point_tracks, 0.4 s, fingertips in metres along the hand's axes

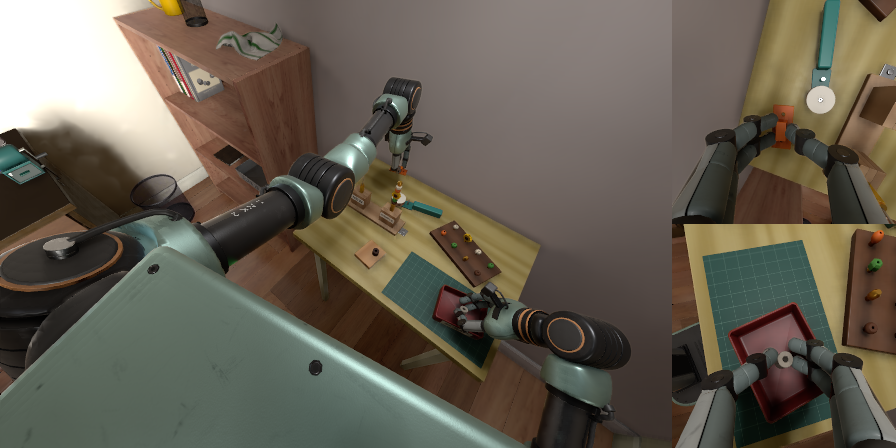R 307 202 576, -23 15 96, 78 -56 27, 12, tips 0 -15 145, 12 13 146, -12 15 147. L 197 -179 755, 19 50 84, -41 82 -40, 6, tips 0 9 145, 12 -14 147, -12 -15 147. Base. Camera 631, 0 -55 -83
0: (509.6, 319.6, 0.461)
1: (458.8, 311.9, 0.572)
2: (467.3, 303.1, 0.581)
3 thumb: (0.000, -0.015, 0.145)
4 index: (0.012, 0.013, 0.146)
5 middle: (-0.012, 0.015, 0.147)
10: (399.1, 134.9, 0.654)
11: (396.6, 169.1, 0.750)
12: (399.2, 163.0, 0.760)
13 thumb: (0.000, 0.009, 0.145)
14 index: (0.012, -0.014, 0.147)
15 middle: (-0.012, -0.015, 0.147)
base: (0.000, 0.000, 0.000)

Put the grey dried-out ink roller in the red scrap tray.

0: (506.2, 320.6, 0.468)
1: (456.8, 313.1, 0.579)
2: (465.8, 303.9, 0.589)
3 thumb: (0.000, -0.017, 0.145)
4 index: (0.012, 0.015, 0.146)
5 middle: (-0.012, 0.016, 0.147)
10: (399.0, 134.9, 0.654)
11: (396.9, 168.3, 0.751)
12: (398.9, 163.7, 0.759)
13 thumb: (0.000, -0.011, 0.134)
14 index: (0.012, 0.006, 0.139)
15 middle: (-0.012, 0.006, 0.137)
